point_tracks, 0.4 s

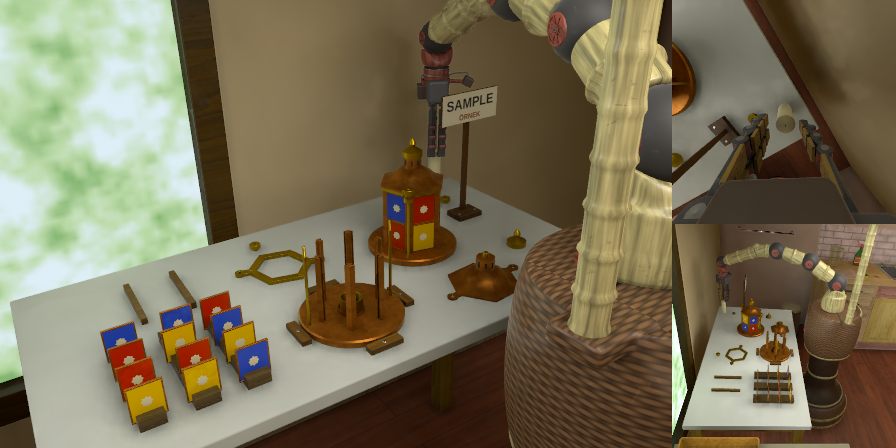R 258 -206 1628, 5 90 44, 0 -44 90, 49. Base. Camera 1444, -5 -90 -43
0: (434.6, 99.2, 1.575)
1: (435.5, 148.7, 1.597)
2: (431.7, 140.1, 1.659)
base: (0.000, 0.000, 0.000)

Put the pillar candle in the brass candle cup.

0: (433.9, 110.5, 1.588)
1: (434.5, 158.0, 1.619)
2: (431.9, 151.6, 1.663)
